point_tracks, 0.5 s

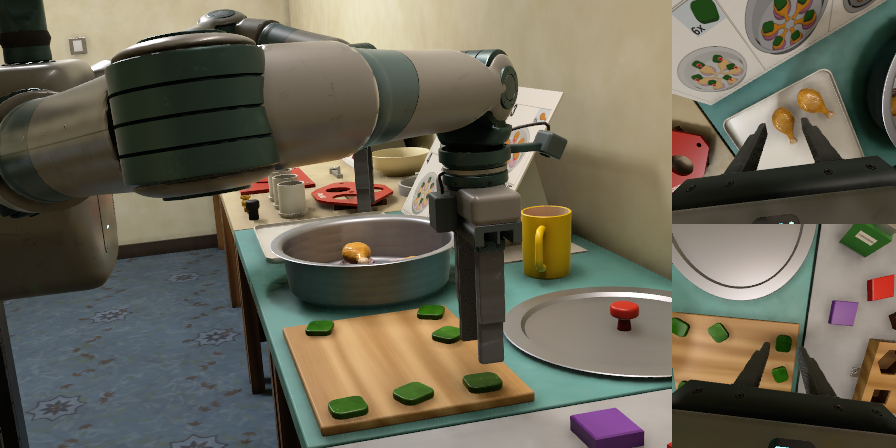R 150 119 831, 8 97 24, 15 23 -96, 52. L 58 -44 1526, 8 97 24, -14 25 -96, 64. Base. Camera 391, -7 -97 -24
0: (475.9, 226.2, 0.803)
1: (469.3, 326.0, 0.866)
2: (491.4, 351.2, 0.797)
10: (360.9, 137.5, 1.497)
11: (363.0, 205.2, 1.486)
12: (367.4, 195.3, 1.566)
base: (0.000, 0.000, 0.000)

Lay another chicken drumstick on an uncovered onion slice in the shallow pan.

0: (475.8, 226.2, 0.803)
1: (469.3, 326.0, 0.866)
2: (491.4, 351.1, 0.797)
10: (361.6, 158.2, 1.507)
11: (363.4, 225.6, 1.496)
12: (368.2, 214.8, 1.576)
